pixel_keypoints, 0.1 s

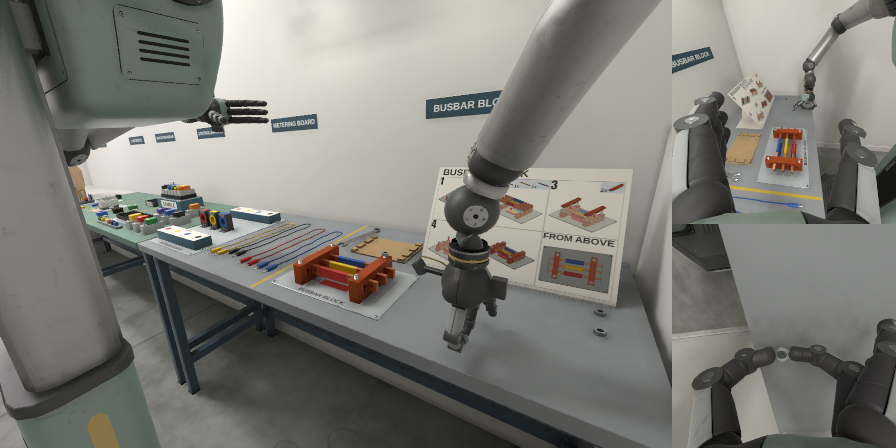R 219 200 522, 7 95 30, 63 -27 72, 13, tips 0 -18 129, 23 99 132, 0 12 130, -23 100 131. L -249 -293 816, 87 23 -44, -49 41 -77, 126, tips 0 76 145, 23 -74 147, 0 -74 147, -23 -74 147. Base. Camera 387, -7 -95 -29

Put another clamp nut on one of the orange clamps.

R605541545603637548603627535t500506497i500494505m500492496r500494505 L377333500 B500500500
